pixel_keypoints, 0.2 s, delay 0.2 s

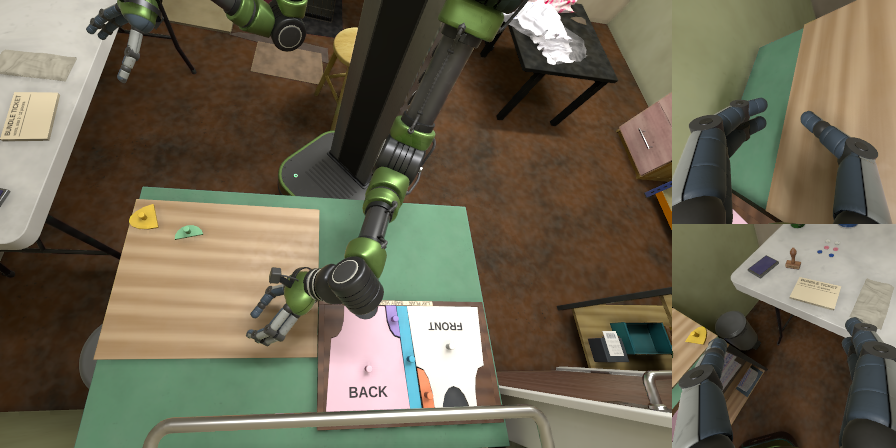R -497 -379 679, -74 60 30, -56 -80 24, 126, tips 0 -75 146, 12 74 147, -12 74 147. L -157 198 616, -78 60 18, -23 -54 81, 37, tips 0 27 145, 12 -26 146, -12 -27 146. Base. Camera 766, 15 -38 -91

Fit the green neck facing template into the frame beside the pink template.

R305177500288277500263211500 L425549510385567536375601532t500500500i500499500m500500500 B500500500
